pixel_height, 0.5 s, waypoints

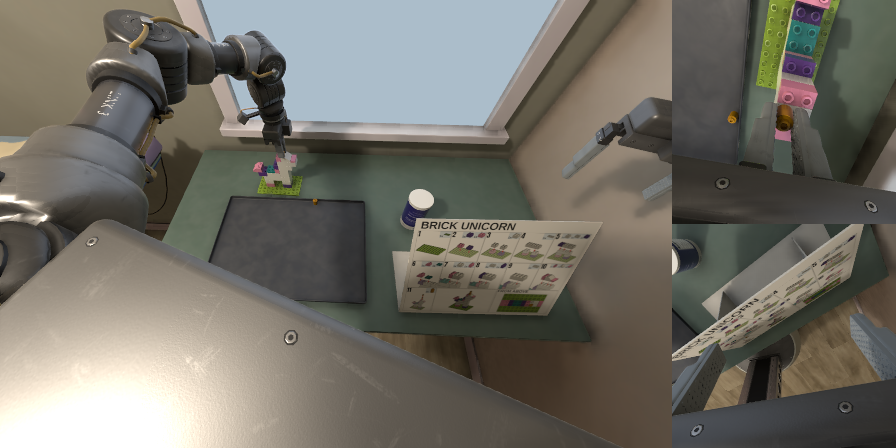R 456 308 274, 0 100 0, 92 0 -39, 110. L -177 556 619, 0 100 0, 9 0 100, 14. Head 23 58. Camera 735, 0 85 52, 100 0 0

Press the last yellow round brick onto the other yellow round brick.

R610179427 L281151179500500500517
